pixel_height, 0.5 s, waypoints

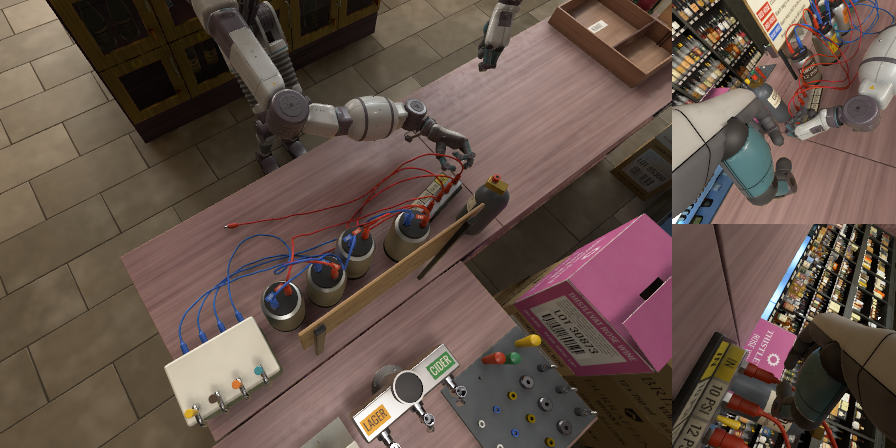R 470 1078 686, 22 13 -97, 98 -2 22, 11, tips 24 36 134, 26 80 135, 9 55 90. L 495 862 943, 0 100 0, 11 0 99, 11, tips 24 -36 133, 26 -80 135, 9 -55 93. Base. Camera 1184, 4 91 40, 100 -4 0

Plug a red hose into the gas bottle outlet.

R455145136500500500499t500500499i500500500m500500503 L480062323500500500499t500500500i500500500m499500499
